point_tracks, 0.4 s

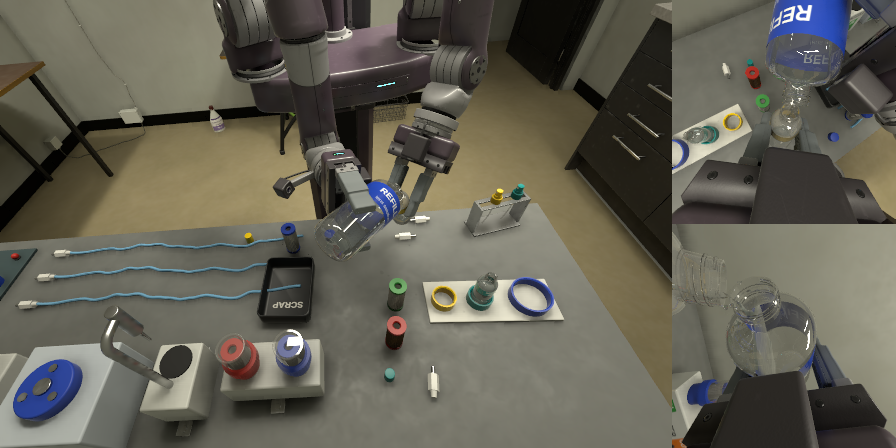R 33 2 421, 28 66 -70, 2 -73 -68, 62. L 110 -34 531, -32 90 31, -78 -44 45, 33. Base. Camera 596, -7 -66 -75
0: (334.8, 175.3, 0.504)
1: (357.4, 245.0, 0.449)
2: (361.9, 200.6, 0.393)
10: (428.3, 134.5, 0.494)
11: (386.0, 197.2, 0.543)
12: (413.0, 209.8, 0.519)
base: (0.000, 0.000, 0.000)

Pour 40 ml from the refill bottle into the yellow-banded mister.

0: (334.8, 175.1, 0.504)
1: (357.6, 242.5, 0.445)
2: (361.8, 203.0, 0.395)
10: (428.0, 134.4, 0.494)
11: (394.0, 201.0, 0.535)
12: (404.2, 205.7, 0.526)
